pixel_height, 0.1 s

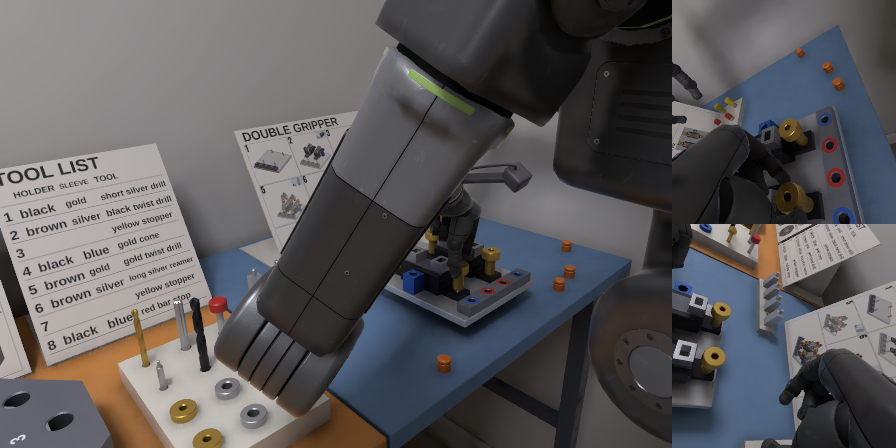R 190 274 915, 0 100 0, -97 0 -23, 21, tips 15 22 124, 15 73 125, 6 44 74, -10 40 66, -22 39 60. L 173 327 670, 0 100 2, -51 1 -86, 15, tips 17 -26 124, 15 -67 125, 7 -45 70, -10 -42 62, -21 -40 56. Base. Camera 425, -2 36 93, 100 4 0

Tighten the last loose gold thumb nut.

R438183152500500500499t500500500i500500500m500500500r500500500l500500500 L459262098500500500485t499479495i503521495m500500499l500500500 B500500500
